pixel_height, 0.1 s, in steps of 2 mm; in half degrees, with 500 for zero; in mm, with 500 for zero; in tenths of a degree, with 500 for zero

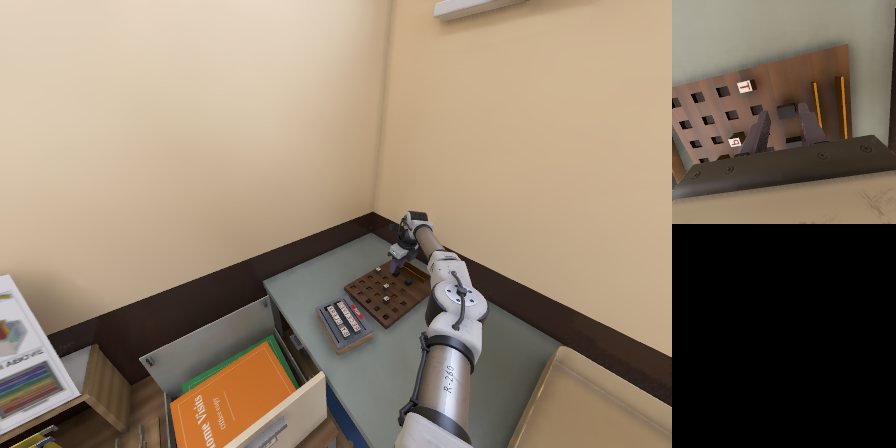R 233 571 674, -12 98 16, 79 0 61, 40. Base. Camera 1427, 0 49 87, 100 0 0

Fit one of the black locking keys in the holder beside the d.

R395266427500500500500 B500500500
